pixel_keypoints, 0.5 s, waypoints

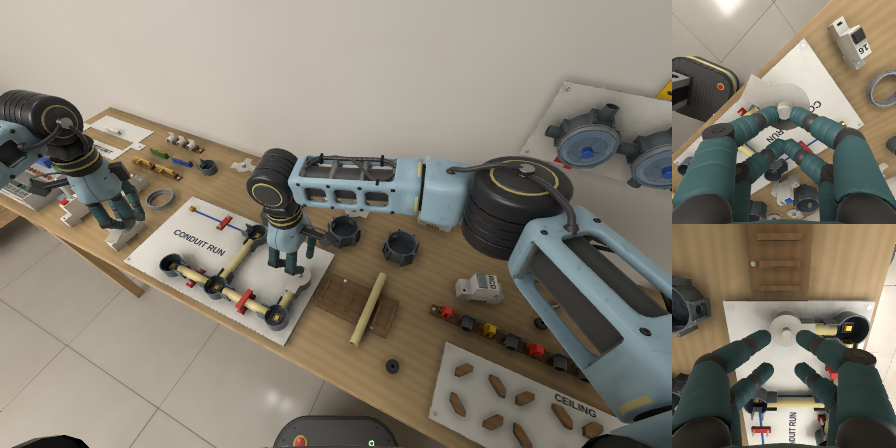R -81 70 594, 3 62 79, -42 72 -55, 22, tips 19 -19 131, 19 19 131, -19 19 131, -19 -19 131. L -417 -14 580, -1 62 79, -39 -73 56, 7, tips 19 12 130, 19 -11 131, -19 -4 130, -19 6 130. Base. Head 0 52. Camera 1476, 0 -61 -79

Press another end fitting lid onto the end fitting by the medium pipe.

R537499382537545403527571400t500500500i500500501m500500500r500500500 L273442542304502525312504547t500482491i503531481m500528480r500474482
